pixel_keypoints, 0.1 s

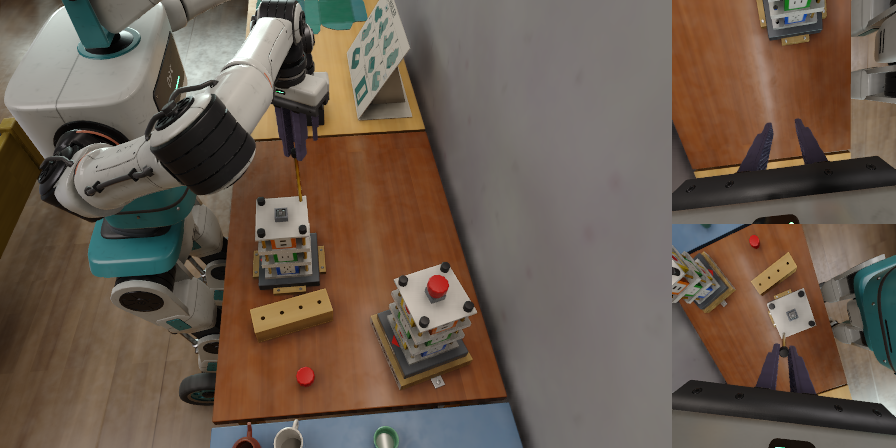R -80 -144 864, 1 61 79, -90 -33 27, 16. L -80 -228 1125, 1 61 79, -100 7 -4, 41. Base. Camera 931, -1 -61 -79

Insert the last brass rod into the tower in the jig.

R455333529467408527453402525 L465307500 B500500500
